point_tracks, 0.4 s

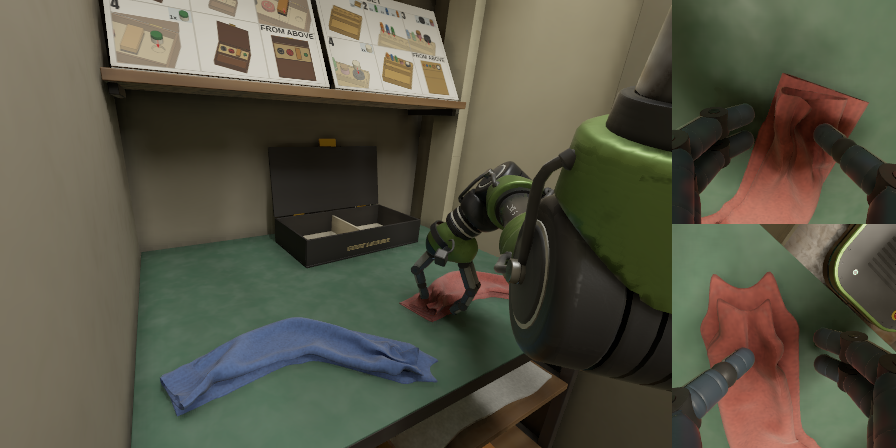R 464 140 659, -4 94 34, -28 31 -91, 45, tips 0 -32 146, 12 31 147, -12 31 147. L 203 143 613, -6 94 33, -80 -24 55, 45, tips 0 32 145, 12 -31 146, -12 -31 147. Base. Camera 355, 4 -95 -31
0: (574.1, 236.7, 0.619)
1: (552.0, 282.3, 0.689)
2: (563.4, 298.3, 0.630)
3: (0.000, -0.032, 0.146)
4: (0.012, 0.031, 0.147)
5: (-0.012, 0.031, 0.147)
10: (450.9, 239.7, 0.573)
11: (423.7, 290.9, 0.631)
12: (456.8, 303.4, 0.594)
13: (0.000, 0.032, 0.145)
14: (0.012, -0.031, 0.146)
15: (-0.012, -0.031, 0.147)
base: (0.000, 0.000, 0.000)

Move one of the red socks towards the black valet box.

0: (579.9, 221.7, 0.613)
1: (560.7, 270.7, 0.681)
2: (562.4, 283.8, 0.621)
3: (0.000, -0.036, 0.146)
4: (0.012, 0.035, 0.147)
5: (-0.012, 0.035, 0.147)
10: (455.4, 225.5, 0.554)
11: (422.1, 278.2, 0.613)
12: (461.7, 292.1, 0.577)
13: (0.000, 0.037, 0.145)
14: (0.012, -0.035, 0.146)
15: (-0.012, -0.035, 0.147)
